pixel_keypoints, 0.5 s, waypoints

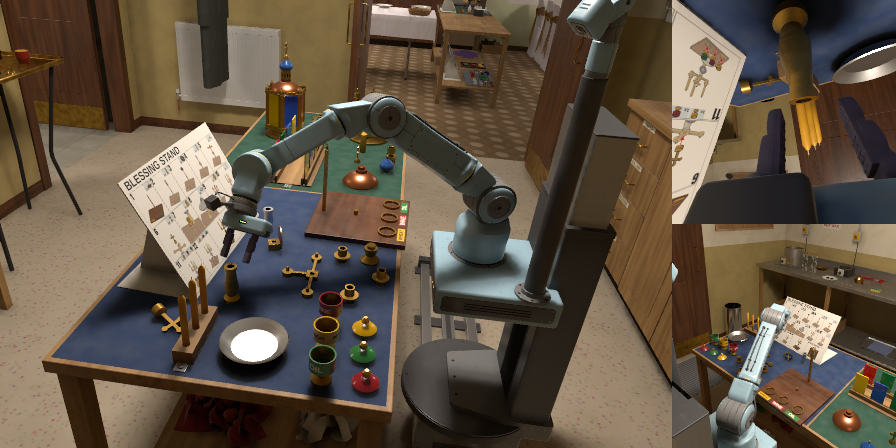R -237 61 1151, -28 94 -17, 92 22 -31, 44. Base. Camera 731, 6 -88 -48

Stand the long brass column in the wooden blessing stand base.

R406483494377554495402566495 B500500500
